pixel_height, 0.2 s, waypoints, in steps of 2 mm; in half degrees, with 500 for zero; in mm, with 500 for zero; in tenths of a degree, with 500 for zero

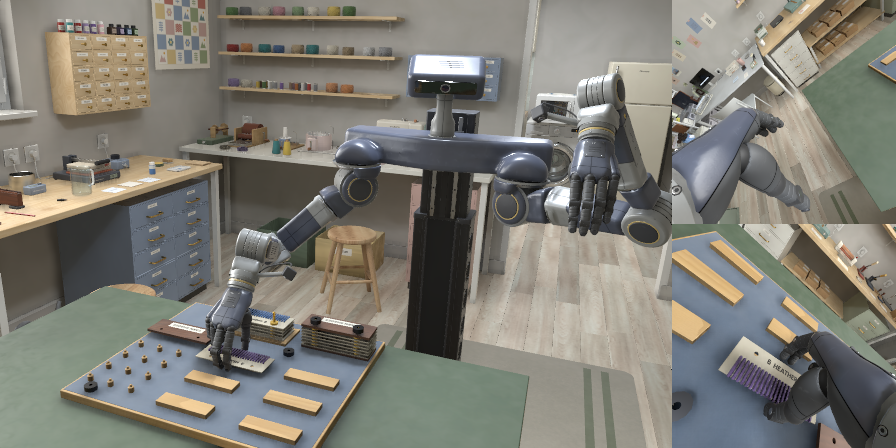R -197 623 1091, 0 100 0, -37 0 -93, 66, tips 15 6 125, 23 87 125, 6 87 125, -10 40 66, -22 39 60. L 430 270 977, 0 100 0, 36 0 93, 96, tips 15 12 123, 21 -106 124, 4 -106 125, -13 -107 122, -28 -104 102. Base. Camera 1482, 1 29 96, 100 -3 0

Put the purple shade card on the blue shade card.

R234354430500500500495t500504500i500495500m500496500r500500500l500500500 L575217606
